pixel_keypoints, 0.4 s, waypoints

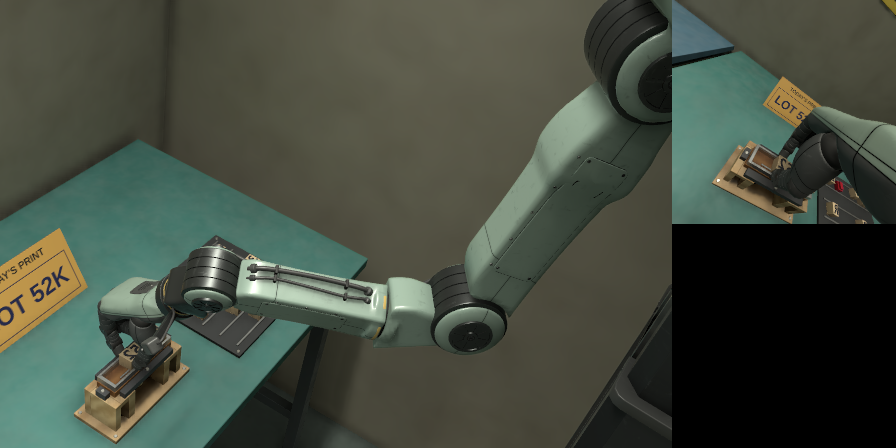R -316 197 1149, -19 76 63, -83 -46 32, 8, tips 19 37 148, 21 75 150, 8 54 76, -13 51 67. Camera 1038, 18 -76 -63

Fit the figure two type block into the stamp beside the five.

R296612502299698503290688501t501504499i501495499m500500500r500500500
